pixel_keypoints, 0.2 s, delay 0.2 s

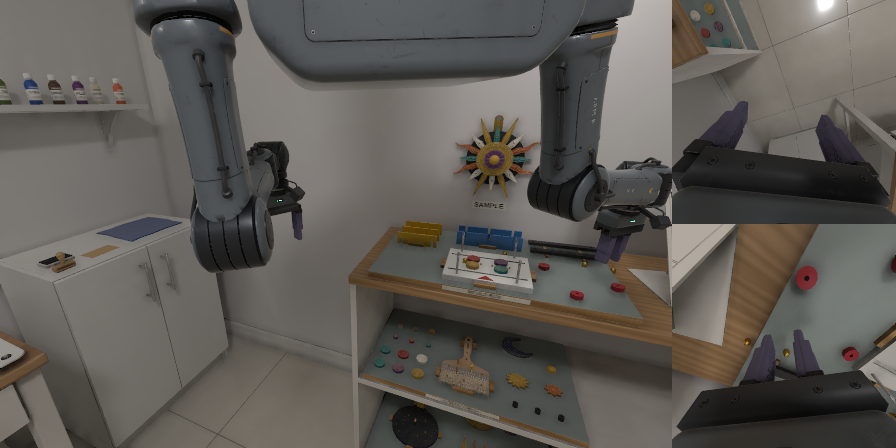R 696 83 836, 2 92 40, -96 12 -24, 28. L -143 39 834, 4 94 33, -82 22 -53, 94. Base. Camera 456, -4 -94 -33

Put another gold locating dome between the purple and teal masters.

R786480517784543505762540541 B500500500
